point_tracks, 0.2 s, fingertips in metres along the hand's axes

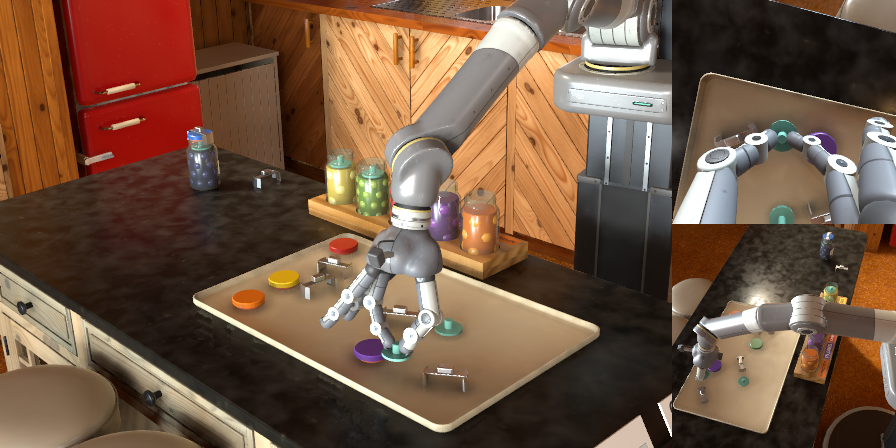R 93 173 1527, -11 98 18, -80 -19 57, 10, tips 0 -20 176, 30 112 168, 0 13 178, -30 114 166. Base. Camera 816, -5 -92 -38
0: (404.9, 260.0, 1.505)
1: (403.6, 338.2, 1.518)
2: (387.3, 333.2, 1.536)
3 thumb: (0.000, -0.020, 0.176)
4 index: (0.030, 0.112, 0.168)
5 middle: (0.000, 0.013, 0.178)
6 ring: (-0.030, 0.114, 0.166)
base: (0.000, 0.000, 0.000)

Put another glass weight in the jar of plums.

0: (407.4, 235.6, 1.531)
1: (404.5, 312.0, 1.546)
2: (393.5, 309.2, 1.557)
3 thumb: (0.000, -0.017, 0.175)
4 index: (0.030, 0.117, 0.163)
5 middle: (0.000, 0.009, 0.177)
6 ring: (-0.030, 0.112, 0.167)
